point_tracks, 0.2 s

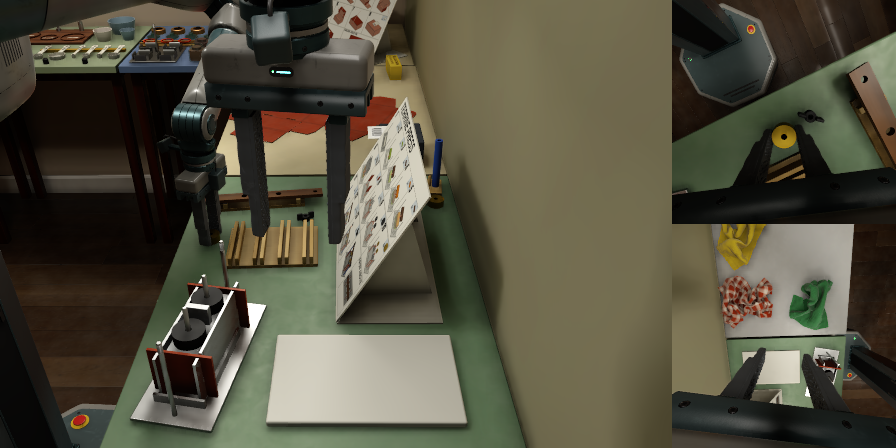R -35 -1 572, 1 84 55, -98 -9 17, 60. L -271 21 1339, 1 84 54, 31 -52 79, 37. Base. Camera 758, -1 -84 -54
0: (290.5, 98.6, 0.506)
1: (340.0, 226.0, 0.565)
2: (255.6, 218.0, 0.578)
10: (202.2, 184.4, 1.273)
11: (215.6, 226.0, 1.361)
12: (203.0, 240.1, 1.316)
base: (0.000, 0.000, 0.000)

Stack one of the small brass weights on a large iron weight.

0: (290.5, 98.9, 0.506)
1: (340.1, 226.3, 0.565)
2: (255.7, 218.3, 0.578)
10: (201.0, 177.6, 1.262)
11: (213.8, 220.7, 1.348)
12: (202.5, 233.3, 1.307)
